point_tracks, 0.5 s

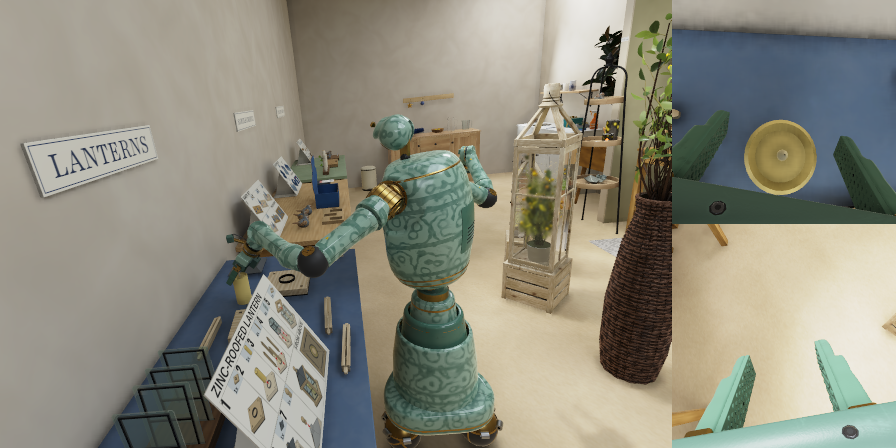R 653 -243 1998, -4 52 85, 98 -14 12, 52. L -367 189 1348, -51 75 42, 24 -34 91, 90. Base. Camera 689, -10 -94 -33
0: (461.1, 164.4, 1.895)
1: (447.7, 179.6, 1.993)
2: (460.1, 178.0, 2.002)
10: (249.3, 250.8, 1.297)
11: (242.8, 267.4, 1.398)
12: (228.4, 281.4, 1.298)
base: (0.000, 0.000, 0.000)

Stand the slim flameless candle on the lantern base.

0: (461.2, 164.4, 1.895)
1: (447.7, 179.6, 1.993)
2: (460.1, 178.0, 2.002)
10: (251.1, 259.1, 1.309)
11: (244.5, 274.9, 1.409)
12: (230.3, 289.4, 1.309)
